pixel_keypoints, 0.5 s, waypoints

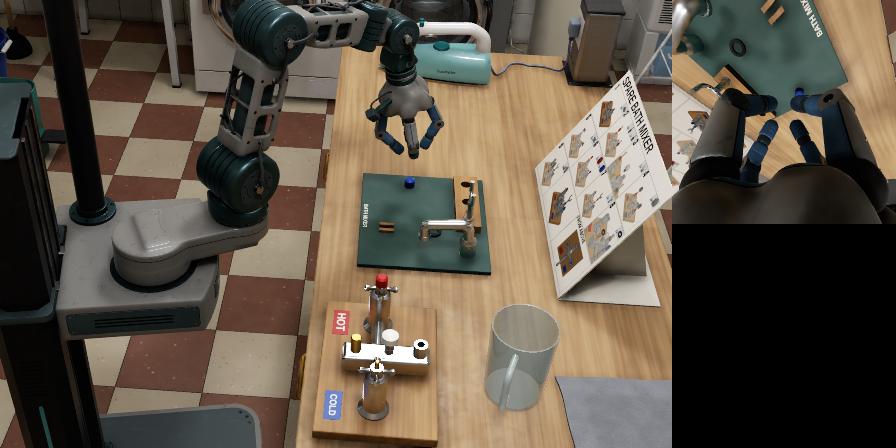R 153 -162 1904, 17 74 65, -8 -65 76, 31, tips 0 -25 157, 25 0 158, 0 25 157, -25 0 157. Base. Camera 1221, 3 -77 -63

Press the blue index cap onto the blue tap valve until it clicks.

R580334543577416542572397539t500501500i500500500m500500500r500500500 B500500500
